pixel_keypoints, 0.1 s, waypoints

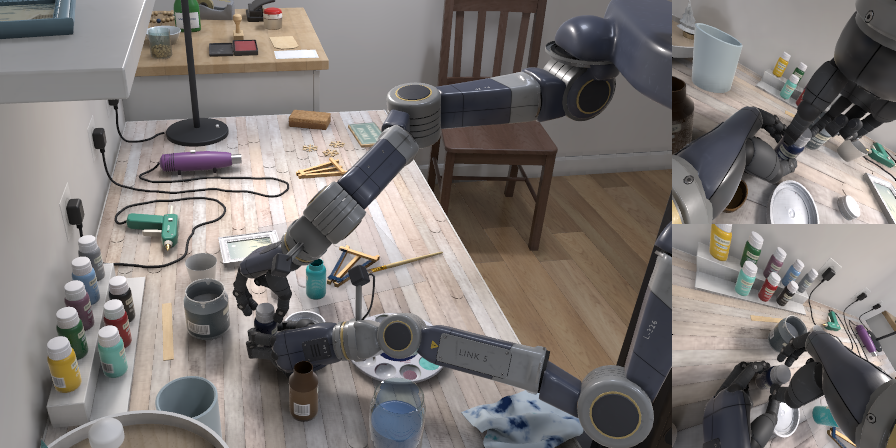R -116 139 1081, -3 85 52, -89 -25 37, 36, tips 15 21 124, 24 72 126, 6 72 125, -10 41 66, -21 38 59. L -112 178 1102, -58 -3 81, 78 -29 55, 29, tips 15 -25 124, 23 -69 125, 6 -69 125, -11 -43 56, -22 -42 51. Camera 768, 2 -85 -53

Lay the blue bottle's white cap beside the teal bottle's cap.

R425535500440638497418617505t500500500i500500500m500500500r500500499l500500500 L471678500440653497422665504t503469489i498516495m499516494r500500500l501500500
